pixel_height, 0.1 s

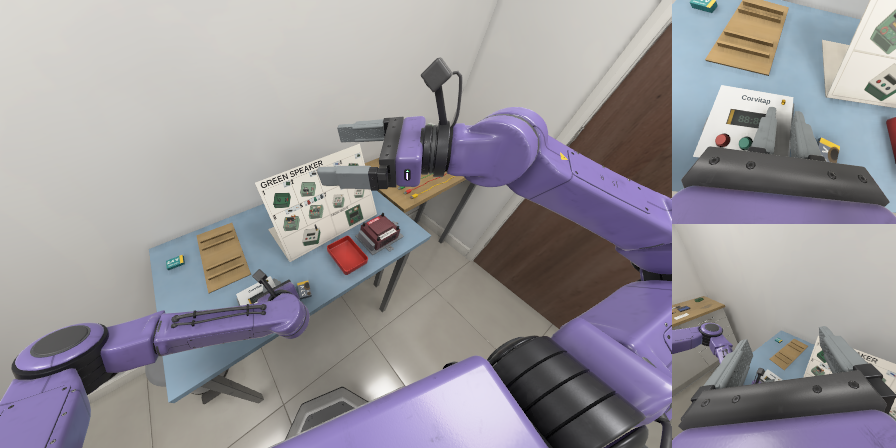R 3 184 313, -93 21 30, 27 -14 95, 94. L -191 625 308, -42 65 64, 83 0 55, 24. Base. Head -19 48. Camera 696, 0 74 67, 100 0 0

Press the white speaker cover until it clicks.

R337152512 L271286071500500500476
